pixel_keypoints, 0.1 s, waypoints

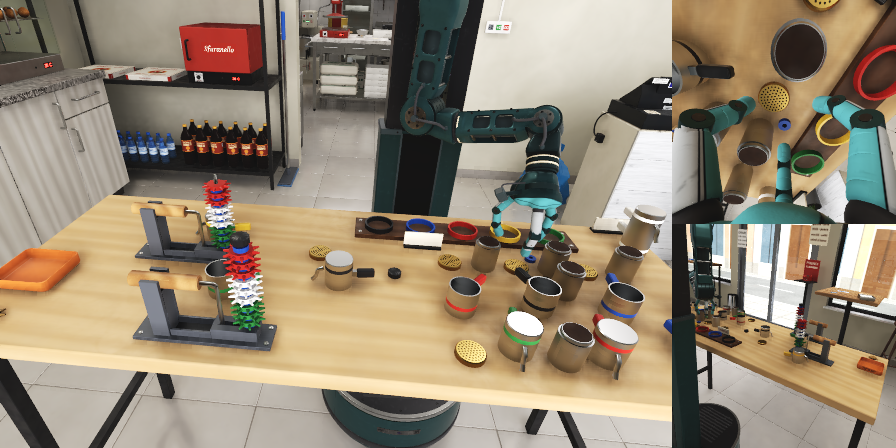R 409 32 853, -3 86 51, 20 -50 84, 77, tips 0 -46 153, 40 23 153, -41 24 153. Base. Camera 521, 3 -86 -51

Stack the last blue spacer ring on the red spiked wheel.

R703448507691537510682505502t500505495i495497495m506497496 B501500500
